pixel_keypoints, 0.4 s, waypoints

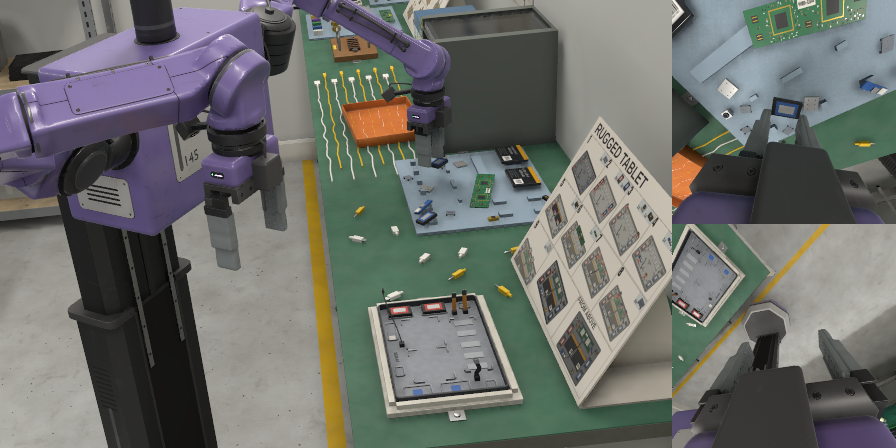R -102 18 1166, 8 88 46, -49 44 -75, 94. L 199 -141 1998, 8 88 47, -60 42 -68, 37. Base. Camera 882, -8 -88 -46

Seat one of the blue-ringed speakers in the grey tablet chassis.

R404388499441491499390554499 L587352421581443425598430421 B500500500
